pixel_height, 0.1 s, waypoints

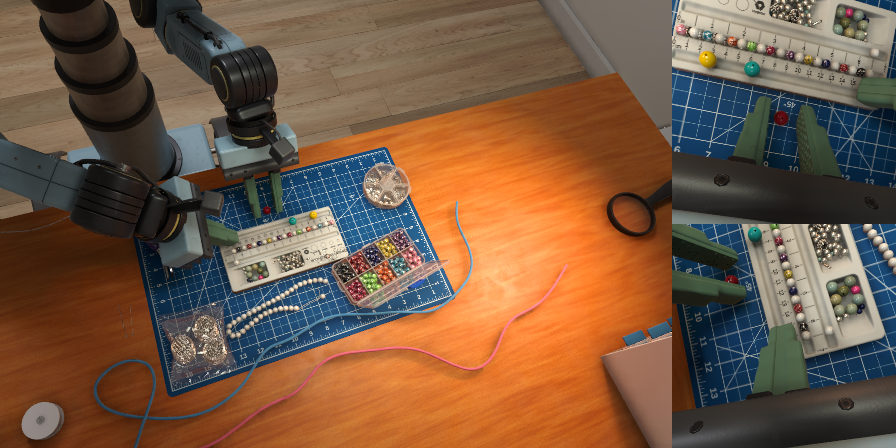R -81 691 291, 56 81 16, 28 0 -96, 0. L -27 694 348, 16 87 -47, -94 -1 -35, 24. Camera 717, 11 90 42, 99 -12 0

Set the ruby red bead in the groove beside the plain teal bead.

R227237023500500499501 L265207018500500500500
